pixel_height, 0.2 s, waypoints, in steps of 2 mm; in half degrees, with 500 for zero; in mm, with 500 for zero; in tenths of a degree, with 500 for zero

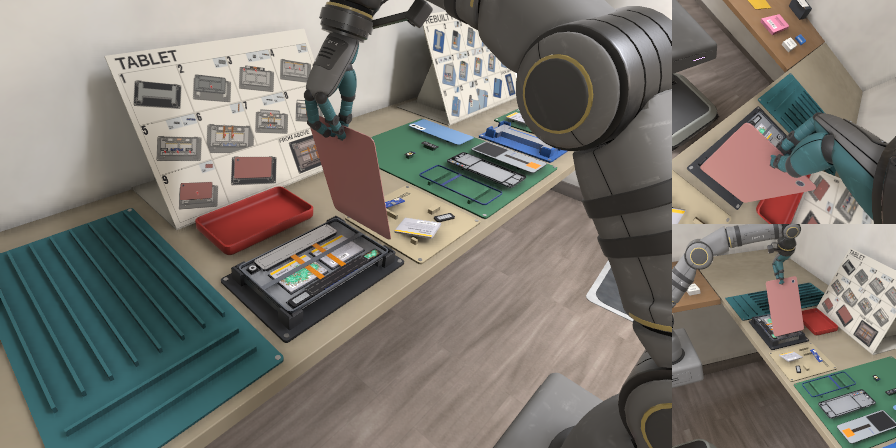R 14 224 543, 21 96 20, -69 29 -66, 0, tips 12 34 104, 18 41 105, 2 42 105. Base. Camera 1303, 2 57 82, 100 -4 0

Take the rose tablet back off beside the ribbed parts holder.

R339125543500500500500t503523489i498484492m501494497 B500500500
